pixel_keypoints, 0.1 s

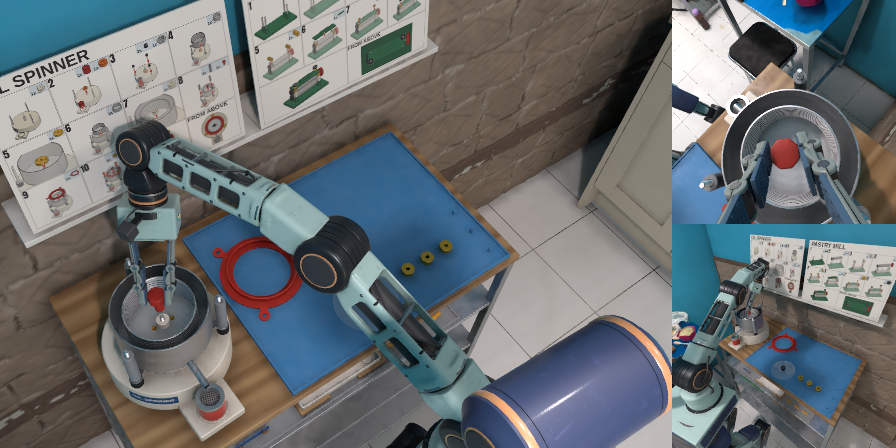R -318 120 1357, -5 88 48, -100 -2 -6, 30. Base. Camera 1445, 6 -57 -82

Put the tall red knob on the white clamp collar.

R316512500325600500315599501
